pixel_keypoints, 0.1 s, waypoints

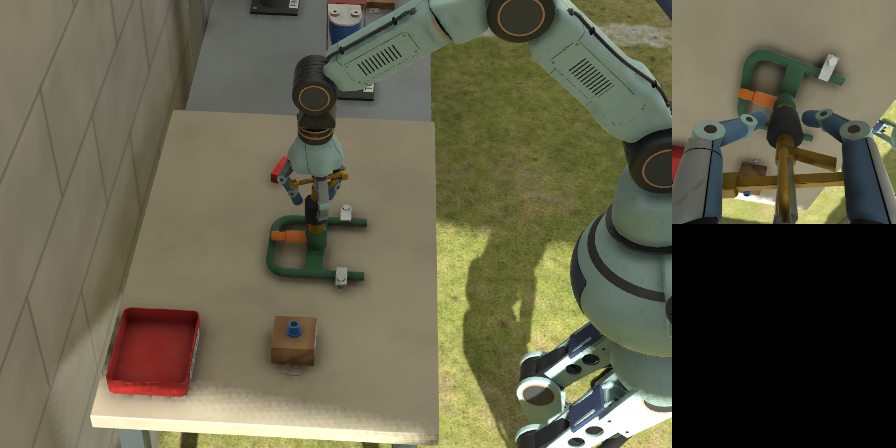R -36 -39 1951, -1 73 68, 96 19 -19, 49, tips 0 -32 146, 28 16 147, -29 17 146. Base. Camera 2265, 1 -73 -68

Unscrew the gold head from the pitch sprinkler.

R479386500456459501501472499t500491500i507505500m494503500 B499500500
